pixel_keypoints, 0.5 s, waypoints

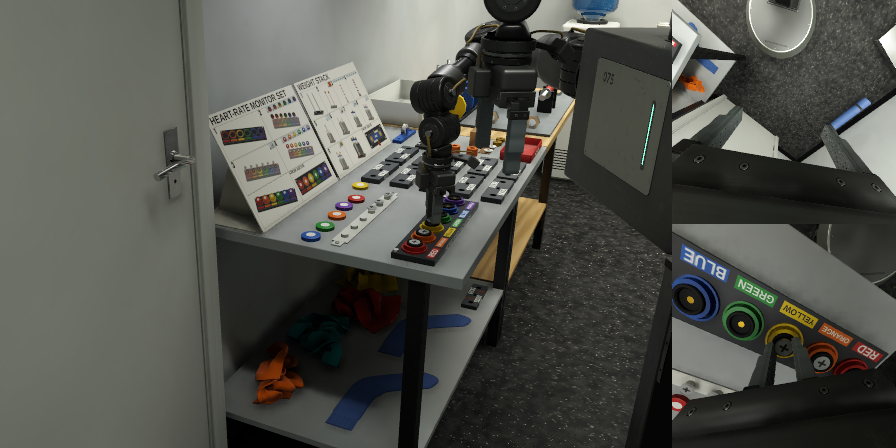R 229 -18 1620, -1 92 39, 28 38 -88, 23. L 220 -100 946, -2 92 39, 11 39 -92, 110. Base. Camera 656, 2 -92 -39

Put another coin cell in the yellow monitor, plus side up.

R599417501591482505600496497 L668258500 B500500500
